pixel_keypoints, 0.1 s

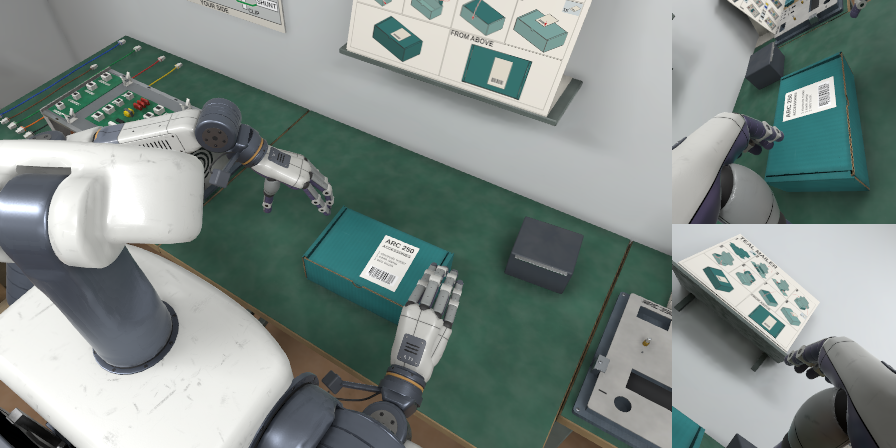R 156 127 840, 47 -34 81, 8 -90 -42, 96, tips 15 -12 123, 21 106 124, 4 106 125, -13 106 122, -27 103 103. L -76 -31 992, 11 64 76, -99 -1 15, 96, tips 15 12 123, 21 -106 124, 4 -106 125, -13 -106 122, -28 -104 102. Base. Camera 913, -5 -64 -77

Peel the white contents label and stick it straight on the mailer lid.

R567670500588656500598568500t500500500i500500500m500501501r500500500l500501499 L433392506419462504477457506t500500500i500500500m500500500r500500500l500500500 B500500500
